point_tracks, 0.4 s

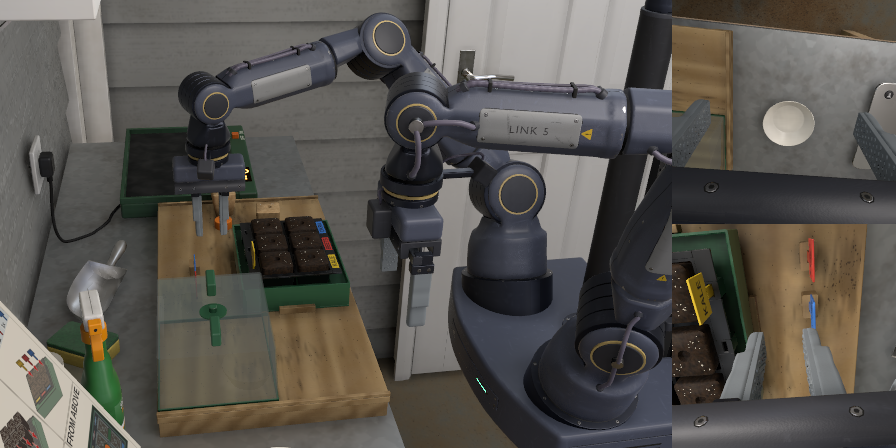R -205 5 1364, -3 88 48, -98 6 -18, 28. L 79 75 989, -4 88 48, 20 47 -86, 110. Camera 822, 4 -88 -48
0: (207.5, 159.2, 1.307)
1: (224.9, 225.0, 1.369)
2: (195.6, 226.7, 1.360)
10: (408.7, 196.1, 0.932)
11: (416.3, 317.1, 0.933)
12: (387.0, 258.3, 1.044)

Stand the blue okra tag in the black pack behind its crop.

0: (201.3, 160.8, 1.312)
1: (218.6, 226.3, 1.374)
2: (189.1, 227.9, 1.365)
10: (409.8, 195.8, 0.931)
11: (417.2, 316.7, 0.933)
12: (387.9, 257.9, 1.044)
